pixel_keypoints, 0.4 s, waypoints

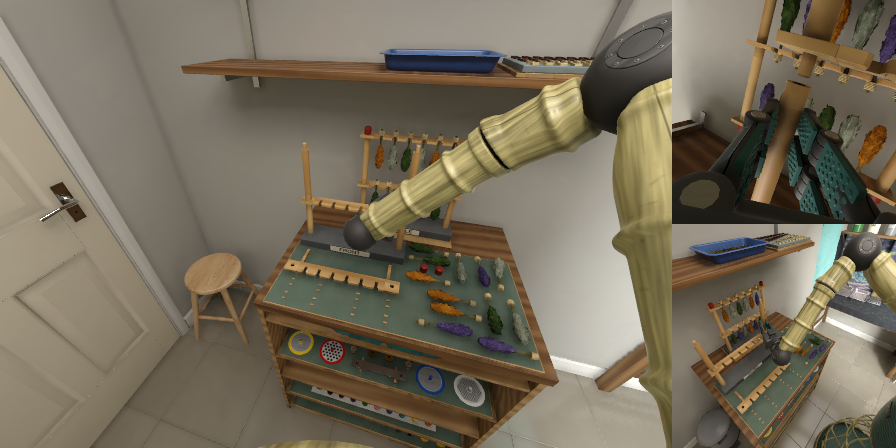R 210 -82 769, 65 -45 61, -76 -39 52, 20. Camera 647, 0 -80 -60

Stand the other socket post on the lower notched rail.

R547491517573468519563463512
